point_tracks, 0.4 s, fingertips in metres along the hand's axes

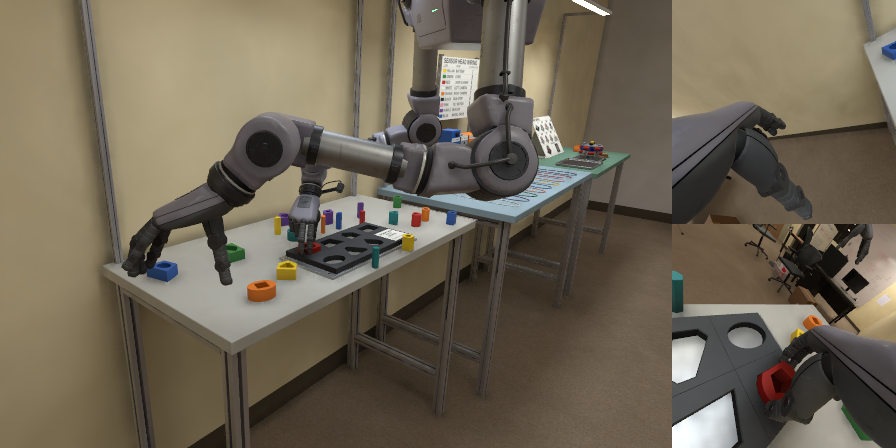R -73 59 1285, -3 95 30, -18 29 -94, 56, tips 15 11 124, 24 82 126, 5 82 125, -12 43 56, -28 40 51. L -213 65 652, -14 95 27, 98 16 -7, 96, tips 15 12 123, 26 -105 124, 5 -106 125, -16 -106 122, -40 -102 103. Base. Camera 1340, 2 -95 -31
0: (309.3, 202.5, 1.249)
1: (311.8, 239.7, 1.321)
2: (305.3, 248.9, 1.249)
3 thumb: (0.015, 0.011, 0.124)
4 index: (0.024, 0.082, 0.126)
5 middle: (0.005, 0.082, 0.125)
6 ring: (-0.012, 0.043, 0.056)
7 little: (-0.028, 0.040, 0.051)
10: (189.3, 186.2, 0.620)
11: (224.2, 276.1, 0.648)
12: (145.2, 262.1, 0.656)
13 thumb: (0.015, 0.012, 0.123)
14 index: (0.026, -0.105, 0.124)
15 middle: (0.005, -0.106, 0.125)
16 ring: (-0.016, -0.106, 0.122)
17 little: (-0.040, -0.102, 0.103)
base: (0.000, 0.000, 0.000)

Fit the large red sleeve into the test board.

0: (309.3, 202.1, 1.249)
1: (311.8, 239.2, 1.321)
2: (305.2, 248.5, 1.248)
3 thumb: (0.015, 0.010, 0.124)
4 index: (0.024, 0.083, 0.126)
5 middle: (0.005, 0.083, 0.125)
10: (189.3, 186.2, 0.620)
11: (224.2, 276.0, 0.648)
12: (145.2, 262.1, 0.656)
